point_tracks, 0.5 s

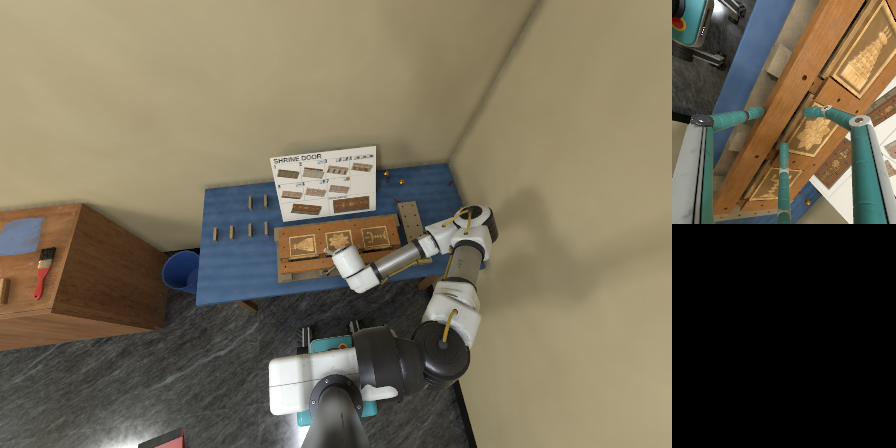R 23 132 1133, -4 8 100, -11 -99 8, 67, tips 0 -41 200, 34 20 199, -34 20 200. Base. Camera 1156, 0 -43 -90
0: (343.0, 257.3, 1.014)
1: (342.2, 267.3, 1.130)
2: (339.6, 245.3, 1.136)
3: (0.000, -0.041, 0.200)
4: (0.034, 0.020, 0.199)
5: (-0.034, 0.020, 0.200)
base: (0.000, 0.000, 0.000)

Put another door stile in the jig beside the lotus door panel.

0: (341.5, 248.7, 1.028)
1: (340.6, 257.8, 1.144)
2: (338.4, 239.1, 1.150)
3: (0.000, -0.038, 0.199)
